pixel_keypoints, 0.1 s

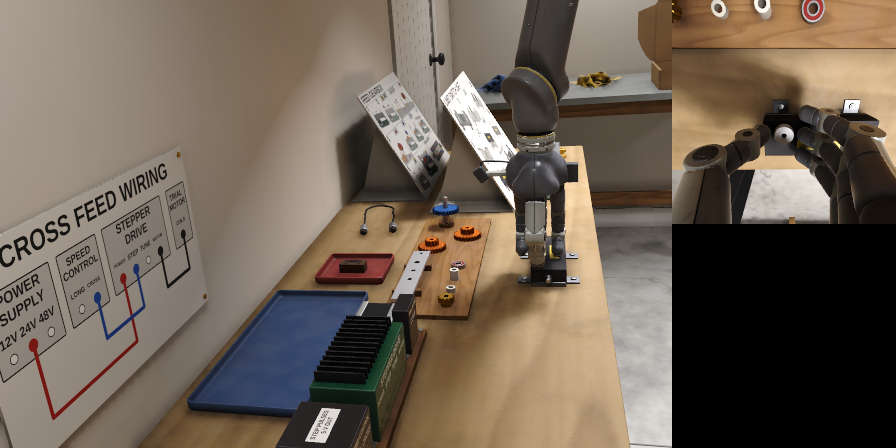R 346 43 1211, 11 94 32, 32 -34 88, 33, tips 0 -29 176, 30 26 178, 0 27 178, -30 26 178. Base. Camera 520, -11 -94 -32

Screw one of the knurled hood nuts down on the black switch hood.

R698436501705543501695529500t500500500i500500500m500501500r500500500 B500500500
